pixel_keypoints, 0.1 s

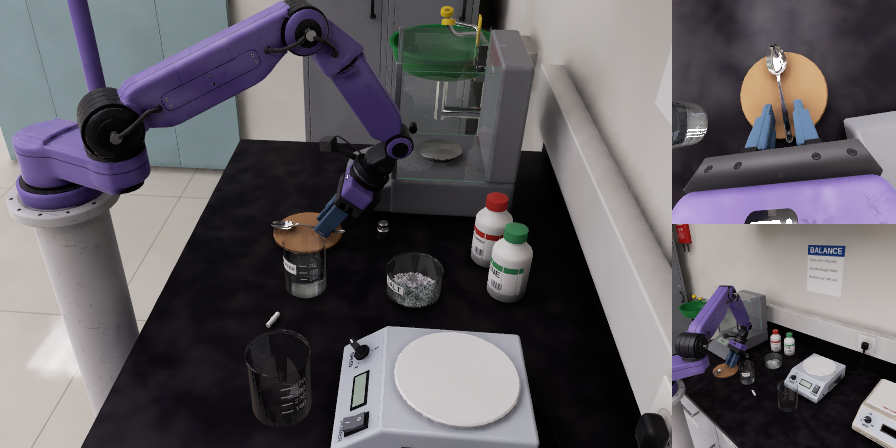R -20 0 1189, -57 64 51, 12 -55 83, 28. Camera 686, -1 -83 -56

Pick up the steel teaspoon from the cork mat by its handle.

R526433500487503510489494490
